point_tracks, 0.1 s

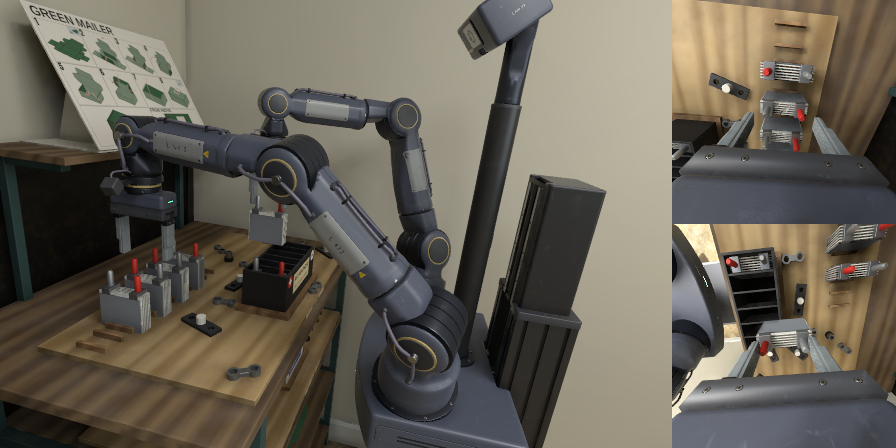R -159 -56 922, -10 95 28, -97 -16 18, 69. L -376 52 764, -10 95 28, -97 -15 18, 85. Base. Camera 449, 10 -95 -29
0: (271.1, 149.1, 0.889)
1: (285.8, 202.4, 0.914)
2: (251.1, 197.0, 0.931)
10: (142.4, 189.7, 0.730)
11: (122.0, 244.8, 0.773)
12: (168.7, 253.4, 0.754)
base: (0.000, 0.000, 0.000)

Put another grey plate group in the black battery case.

0: (289.5, 153.4, 0.889)
1: (302.1, 206.2, 0.916)
2: (270.8, 201.5, 0.930)
10: (142.6, 189.6, 0.730)
11: (122.1, 244.6, 0.773)
12: (168.9, 253.4, 0.754)
